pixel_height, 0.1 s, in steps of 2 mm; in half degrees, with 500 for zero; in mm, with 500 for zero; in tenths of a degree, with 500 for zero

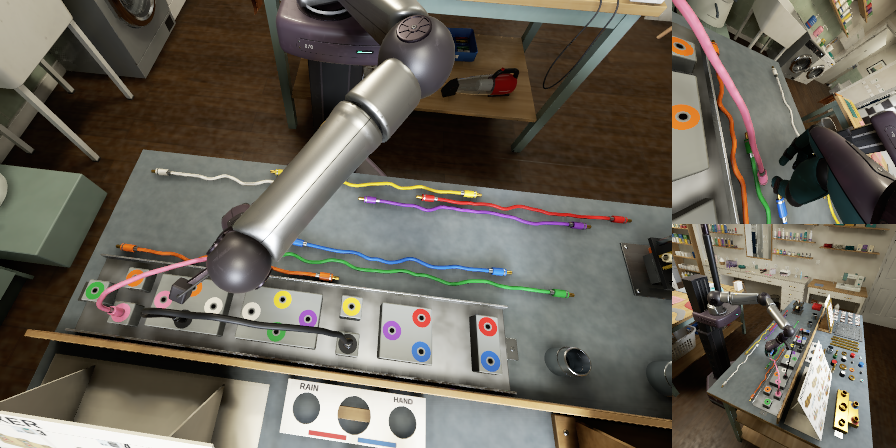R -158 571 224, 15 98 10, -53 -1 85, 8, tips 15 31 124, 15 63 125, 6 43 74, -10 40 65, -22 39 60. Base. Camera 1506, 1 91 42, 100 -1 0

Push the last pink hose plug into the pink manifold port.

R258245455495510508501t500499500i500501500m499500500r500500501l501500500 B500500500
